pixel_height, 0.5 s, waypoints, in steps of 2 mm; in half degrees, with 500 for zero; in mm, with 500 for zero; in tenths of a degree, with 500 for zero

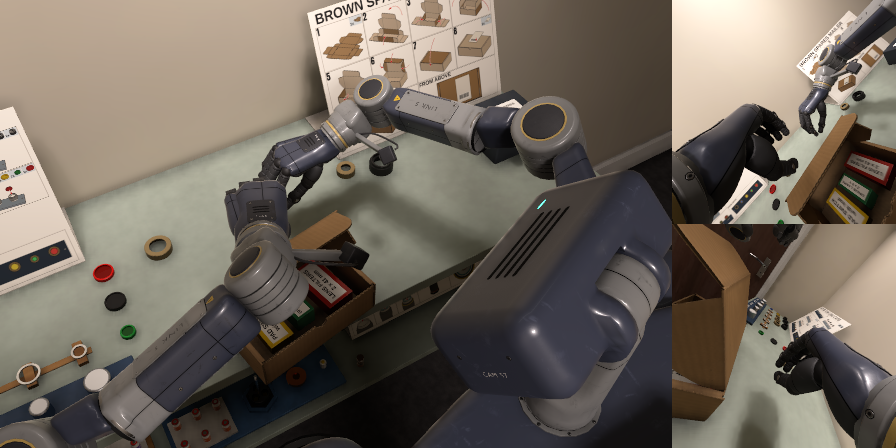R -109 837 766, -41 88 -23, -77 -47 -43, 4, tips 15 37 124, 21 57 126, 4 57 125, -13 57 122, -27 59 109. L -105 695 597, -12 89 44, 9 46 -88, 39, tips 15 -19 124, 21 -73 125, 4 -72 125, -13 -72 122, -27 -75 109. Base. Camera 1758, -2 76 65, 100 2 0

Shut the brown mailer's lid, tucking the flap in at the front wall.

R274220439500500500501t500500500i500499499m500499500r500500500l500500500 L287308522475558516496t501497500i500501500m500501500r500500500l500500500 B500500500
